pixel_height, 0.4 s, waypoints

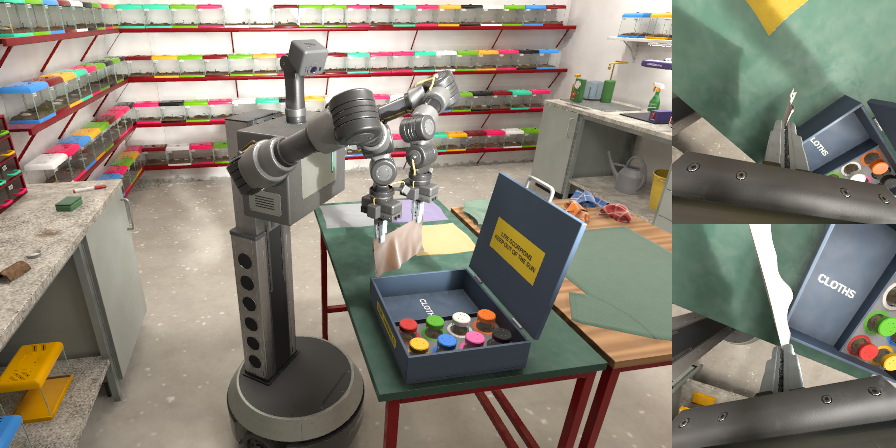R 126 583 1169, 0 100 0, 74 0 -67, 2. L 255 584 1308, 0 100 0, 74 0 -68, 2. Base. Camera 799, 0 42 91, 100 0 0

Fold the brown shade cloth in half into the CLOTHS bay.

R379237216500500500498 L416217216500500500498 B500500393
